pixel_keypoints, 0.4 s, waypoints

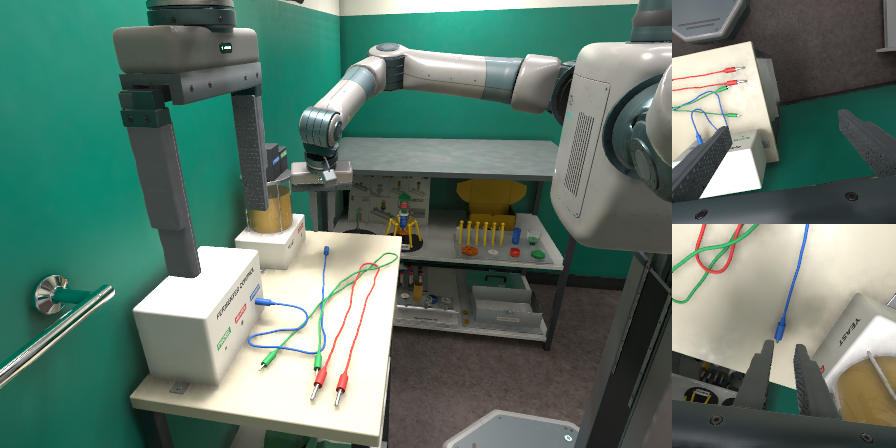R -31 2 968, 0 75 66, -100 4 -5, 25. L -103 1 378, 3 91 41, -24 41 -88, 128. Camera 490, -3 -91 -41

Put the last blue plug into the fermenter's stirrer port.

R486448522498505520480506524 L369300499
